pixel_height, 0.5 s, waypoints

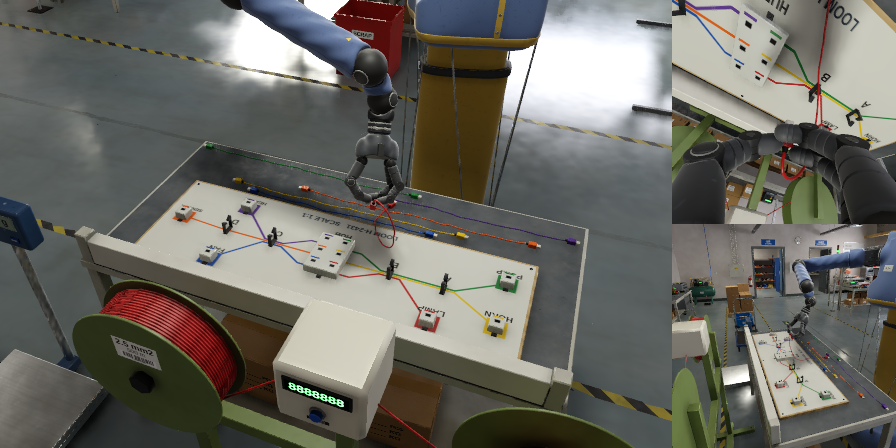R 89 950 1211, -9 84 -53, 99 16 7, 0, tips 0 -13 159, 15 -1 156, -15 17 163. Base. Camera 1184, 0 64 76, 100 0 0

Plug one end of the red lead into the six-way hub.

R332230150484532493500t500518489i500494495m500473482 B500500501
